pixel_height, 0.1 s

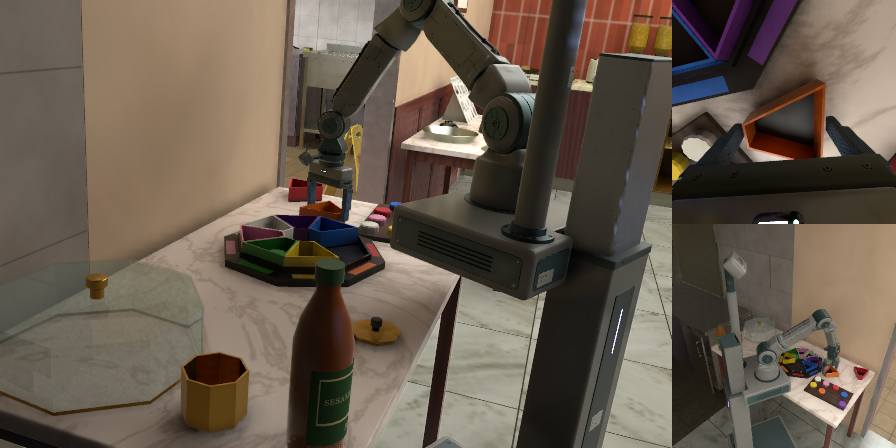R 20 504 1657, 1 100 0, -74 1 68, 108. Base. Camera 541, 3 31 95, 100 -8 0

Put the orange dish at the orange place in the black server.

R327209037501500500485 B500500500
